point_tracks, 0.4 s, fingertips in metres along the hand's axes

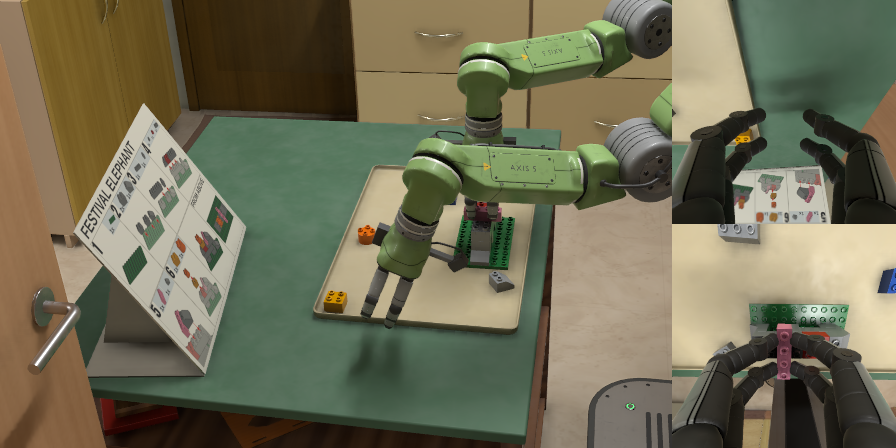R 250 -27 1743, 7 84 53, 18 -53 83, 9, tips 18 -12 146, 18 13 146, -18 12 146, -18 -13 146. L 71 122 1549, -27 77 58, -26 52 -81, 39, tips 19 27 147, 18 -27 147, -18 -27 146, -18 27 146. Base. Camera 1762, -7 -85 -53
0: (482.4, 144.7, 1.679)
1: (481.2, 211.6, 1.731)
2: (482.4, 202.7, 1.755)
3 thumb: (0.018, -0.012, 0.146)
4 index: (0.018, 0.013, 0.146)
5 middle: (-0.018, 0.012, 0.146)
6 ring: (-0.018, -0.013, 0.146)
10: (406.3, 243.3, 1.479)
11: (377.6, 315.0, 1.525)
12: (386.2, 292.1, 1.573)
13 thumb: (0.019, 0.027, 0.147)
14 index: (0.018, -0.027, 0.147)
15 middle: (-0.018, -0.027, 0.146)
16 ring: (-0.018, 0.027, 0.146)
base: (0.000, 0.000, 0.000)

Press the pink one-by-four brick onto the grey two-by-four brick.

0: (482.8, 153.4, 1.688)
1: (481.7, 218.3, 1.744)
2: (482.5, 212.1, 1.760)
3 thumb: (0.018, 0.013, 0.133)
4 index: (0.018, -0.020, 0.126)
5 middle: (-0.018, -0.023, 0.125)
6 ring: (-0.018, 0.019, 0.126)
10: (406.5, 243.1, 1.479)
11: (377.8, 314.8, 1.525)
12: (386.4, 291.9, 1.573)
13 thumb: (0.019, 0.028, 0.147)
14 index: (0.018, -0.028, 0.146)
